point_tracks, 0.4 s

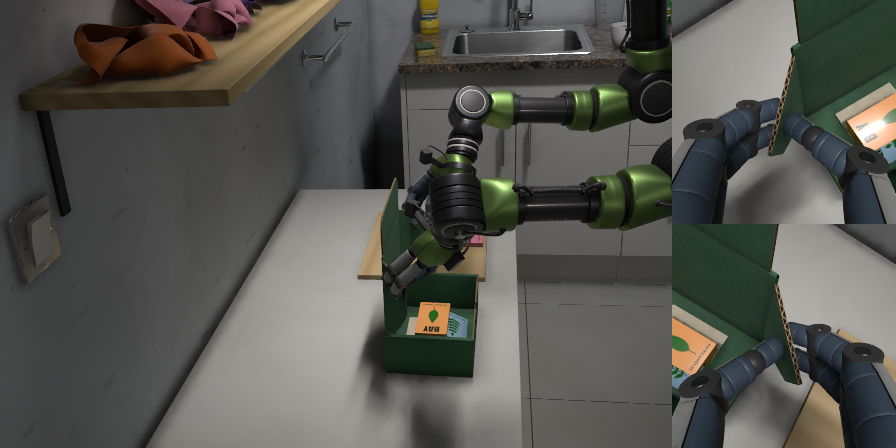R 151 -10 1576, -59 77 25, -40 -55 74, 0, tips 0 -9 144, 12 7 146, -12 8 146. L 102 100 1334, -52 60 61, 69 -13 71, 0, tips 0 8 144, 12 -8 146, -12 -9 146. Base. Camera 822, -8 -91 -40
0: (452.9, 169.2, 1.547)
1: (416.0, 220.8, 1.569)
2: (411.2, 215.2, 1.584)
3: (0.000, -0.009, 0.144)
4: (0.012, 0.007, 0.146)
5: (-0.012, 0.008, 0.146)
10: (441.8, 241.1, 1.261)
11: (401.8, 283.5, 1.341)
12: (394.0, 285.7, 1.327)
13: (0.000, 0.008, 0.144)
14: (0.012, -0.008, 0.146)
15: (-0.012, -0.009, 0.146)
base: (0.000, 0.000, 0.000)

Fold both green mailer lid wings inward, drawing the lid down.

0: (457.4, 173.8, 1.518)
1: (418.0, 223.6, 1.552)
2: (416.2, 218.4, 1.569)
3: (0.000, -0.005, 0.143)
4: (0.012, 0.001, 0.143)
5: (-0.012, 0.000, 0.143)
10: (448.6, 232.0, 1.284)
11: (405.9, 277.7, 1.354)
12: (401.4, 282.1, 1.337)
13: (0.000, 0.003, 0.142)
14: (0.012, -0.002, 0.143)
15: (-0.012, 0.001, 0.142)
